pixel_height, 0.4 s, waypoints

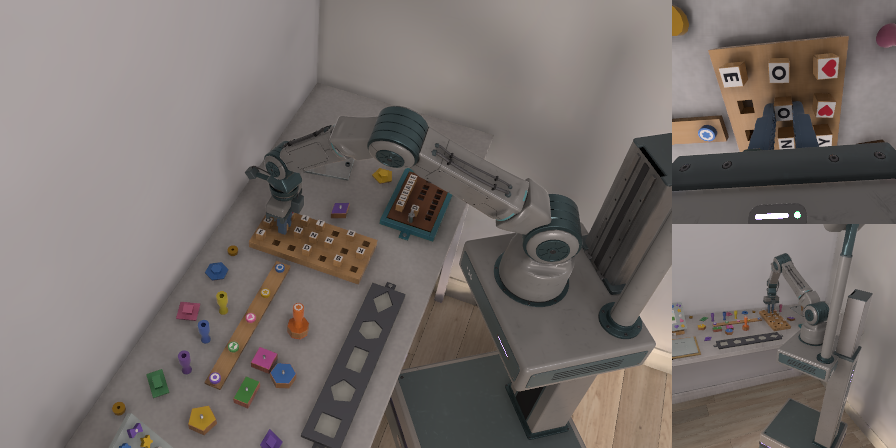R -61 1371 1183, 0 100 0, 37 0 93, 18. Base. Camera 1413, 4 75 66, 100 -5 0

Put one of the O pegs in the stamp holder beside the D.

R284217068500495500482 B500500500
